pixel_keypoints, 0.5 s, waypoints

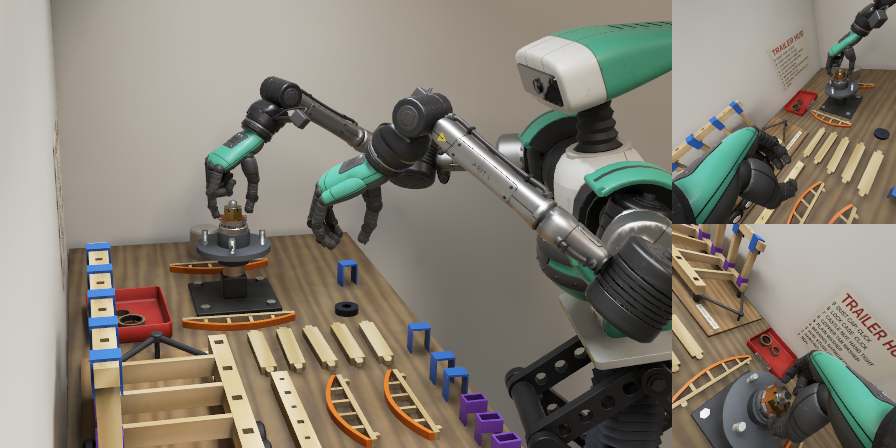R -183 -27 1722, -3 95 31, -84 14 -52, 33, tips 13 12 125, 15 77 125, 7 43 74, -10 40 66, -22 39 59. L 19 12 1344, 5 84 54, 97 9 -24, 22, tips 15 -28 125, 21 -65 126, 4 -65 125, -13 -66 122, -27 -68 109. Base. Camera 1541, 2 -95 -31

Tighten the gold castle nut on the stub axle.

R396375502409472501385477503t502504500i500500500m500500500r500500500l500500500 L509396501529514500497509501t500501500i500500500m500500500r500500500l500500500
